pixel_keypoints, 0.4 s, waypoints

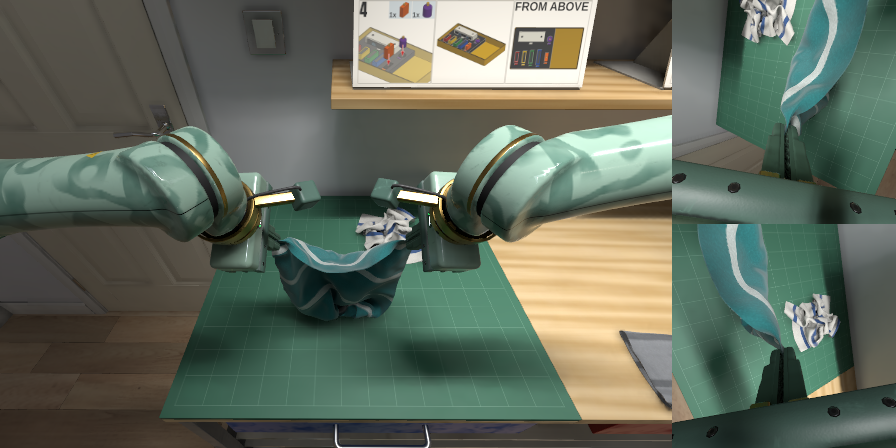R 118 25 427, -11 27 96, 0 -96 27, 2. L -97 26 429, 12 28 95, -2 96 -28, 2. Base. Head 0 43. Camera 1368, 0 -73 -68

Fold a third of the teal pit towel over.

R643418374588470422588442415 L375421378425471425427443417 B500500500 E500500
